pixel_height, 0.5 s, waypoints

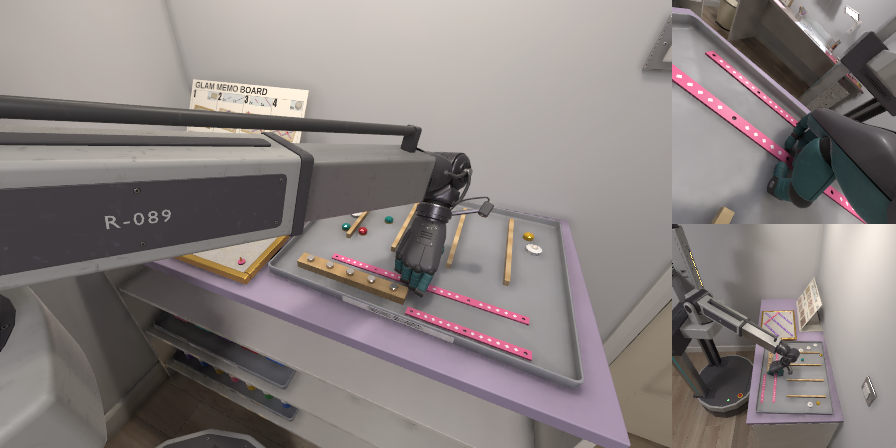R 165 456 417, 0 100 1, -46 0 -89, 8, tips 17 29 104, 18 67 105, 6 37 87, -9 31 79, -18 32 70. Base. Camera 458, -1 58 81, 100 1 0

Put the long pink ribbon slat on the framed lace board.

R421287001500500500492t500505500i501493500m501500500r501500500l500500500 B500500500
